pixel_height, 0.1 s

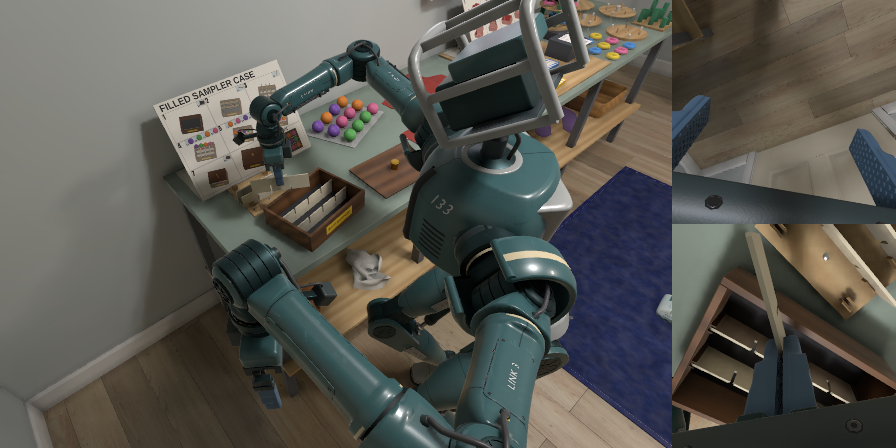R -182 721 892, 3 100 -2, -11 2 99, 2. L -113 574 290, 0 100 0, 6 0 -100, 110. Base. Camera 842, -3 71 70, 100 4 0

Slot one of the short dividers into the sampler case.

R283182121500518499498 L274360268 B500500500
